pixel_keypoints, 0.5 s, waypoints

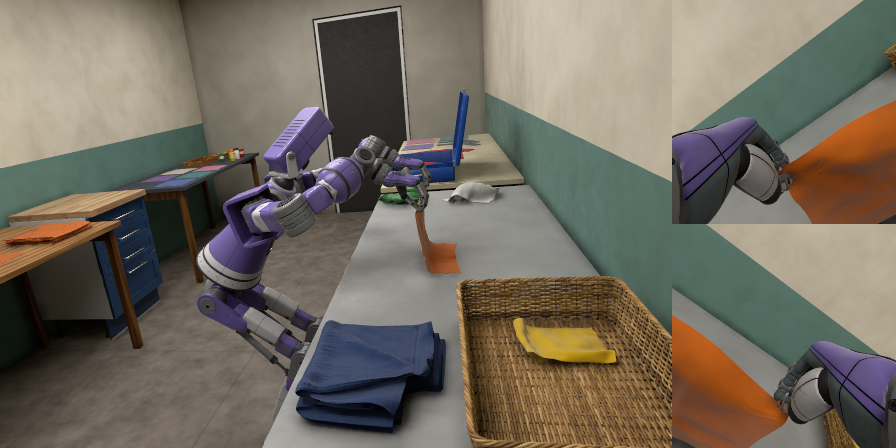R 250 -50 1452, 40 89 20, 89 -33 -31, 0, tips 14 49 121, 21 55 125, 4 55 125, -13 52 121. L 301 -125 1680, 40 89 20, -89 33 30, 0, tips 16 -45 121, 21 -58 125, 4 -55 123, -13 -53 122. Base. Camera 608, -12 -95 -28

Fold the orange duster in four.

R557432509567488510573484510t503509496i499491497m500497498r500500500 L563410508572458509577455509t501491496i500509496m500501499r500500500
